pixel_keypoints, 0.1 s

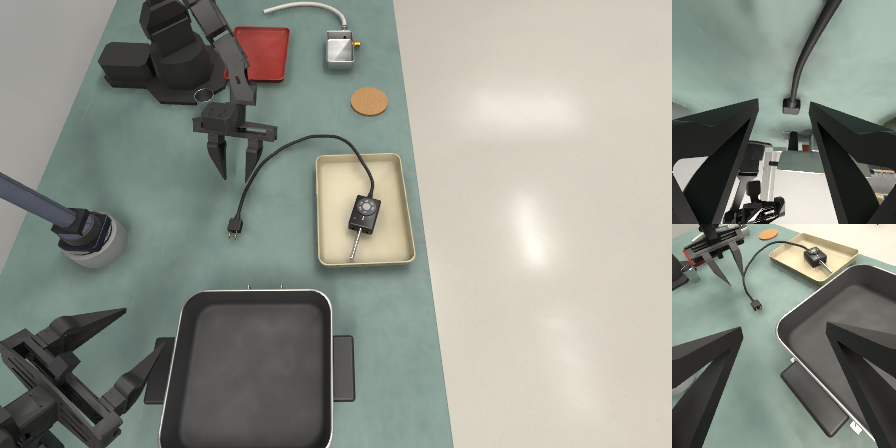R -246 136 460, 45 -39 80, 80 58 -16, 66. L -197 -95 734, -12 92 37, 99 13 -1, 40. Camera 664, 1 -46 -89

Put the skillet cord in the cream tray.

R194778501277630500326696501 L400334501414431498384425500
